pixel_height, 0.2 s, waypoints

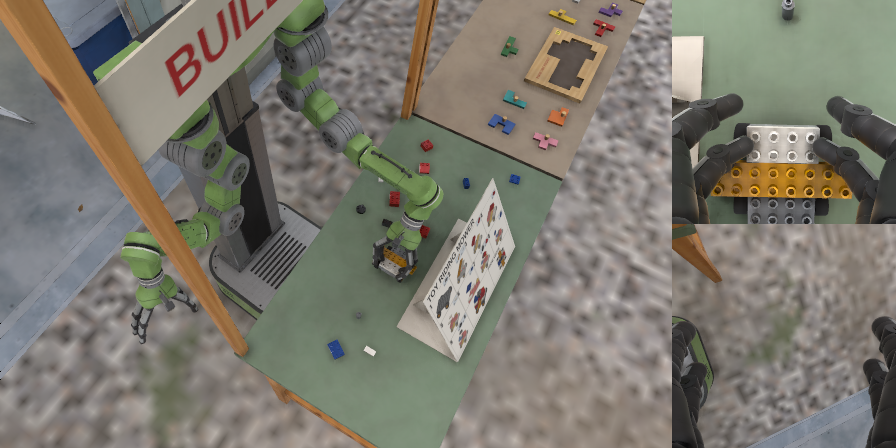R -447 1244 406, -1 94 -35, -73 -24 -63, 126, tips 18 -74 147, 18 74 147, -18 74 147, -18 -74 147. L 153 1312 587, -32 83 -46, -82 0 57, 62, tips 18 39 146, 18 -38 147, -18 -32 145, -18 32 145. Base. Camera 1387, 0 87 48, 100 0 0

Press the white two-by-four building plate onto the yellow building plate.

R165318144 L389265074500501500499t500500500i500500500m500513497r500487497 B501500500
